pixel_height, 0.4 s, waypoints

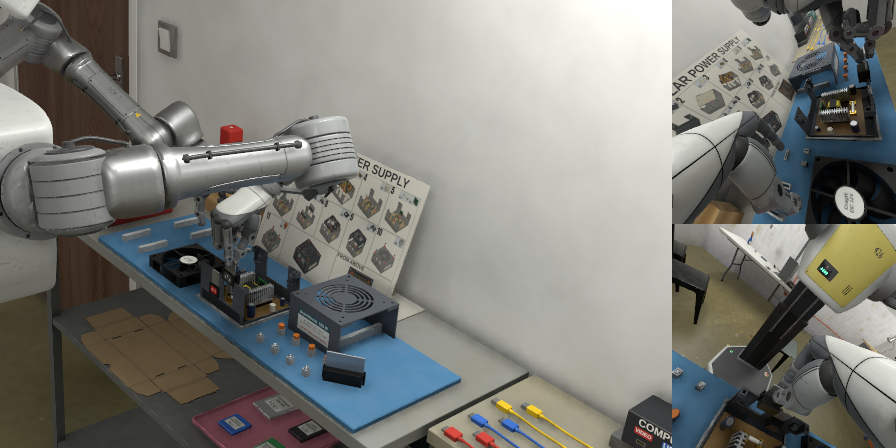R -131 784 1560, -11 99 -2, -79 -10 -61, 0, tips 17 43 134, 18 55 135, 7 49 68, -11 47 60. L -173 812 1784, 0 100 0, -99 0 15, 46, tips 12 -8 134, 16 -93 135, 7 -47 80, -11 -44 71. Base. Camera 922, 4 41 91, 100 -9 0

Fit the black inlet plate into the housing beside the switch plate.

R229261135497500497501t503532484i506469483m500499501r500500500 L220223110500500500501t500500500i500500500m500500500r500500499 B500500500
